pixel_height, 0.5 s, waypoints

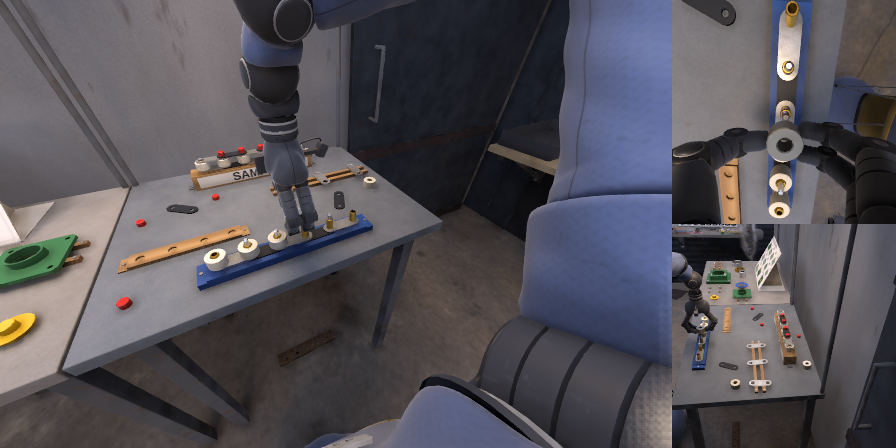R -92 302 376, 0 100 1, 44 1 -90, 30, tips 0 -28 158, 15 25 160, -15 24 160. Base. Camera 384, 0 64 77, 100 0 0

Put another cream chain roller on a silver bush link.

R300220075498500500485t500506498i500493498m500494498 B500500500
